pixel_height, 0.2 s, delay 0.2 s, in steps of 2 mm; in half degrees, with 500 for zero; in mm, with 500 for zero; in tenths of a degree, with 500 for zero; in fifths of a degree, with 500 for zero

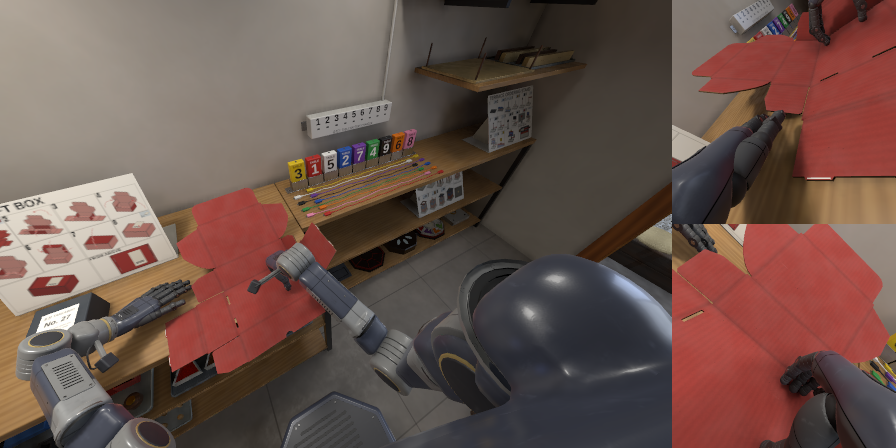R -176 638 374, -1 100 0, -64 0 77, 65, tips 14 5 124, 21 87 125, 4 84 124, -13 87 122, -28 89 109. L -496 673 260, 10 97 20, -40 22 -89, 30, tips 56 -104 75, 27 -144 97, 4 -153 102, -18 -145 98, -39 -122 85. Base. Head -28 46. Camera 1474, 0 72 69, 100 0 0

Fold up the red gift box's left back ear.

R281280412498500498498t501503500i500500500m500503501r500500500l500500500 L179319411500511500500t500500500i500501500m500500500r500500500l500500500 B500500500
